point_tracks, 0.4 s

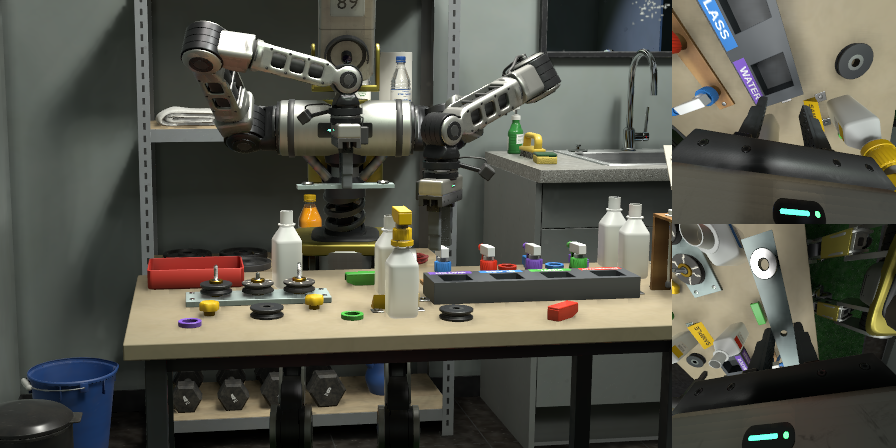R 20 -87 2217, 0 99 16, -13 -16 98, 28. L 195 33 2015, 0 99 16, -43 15 -89, 45. Base. Camera 464, 0 -99 -16
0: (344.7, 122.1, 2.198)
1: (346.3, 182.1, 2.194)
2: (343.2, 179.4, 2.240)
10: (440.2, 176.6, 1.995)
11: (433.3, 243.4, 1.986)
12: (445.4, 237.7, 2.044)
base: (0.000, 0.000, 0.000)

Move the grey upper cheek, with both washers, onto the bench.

0: (345.2, 139.6, 2.205)
1: (346.7, 199.1, 2.206)
2: (344.2, 196.7, 2.242)
10: (440.1, 176.6, 1.995)
11: (433.2, 243.4, 1.986)
12: (445.3, 237.7, 2.044)
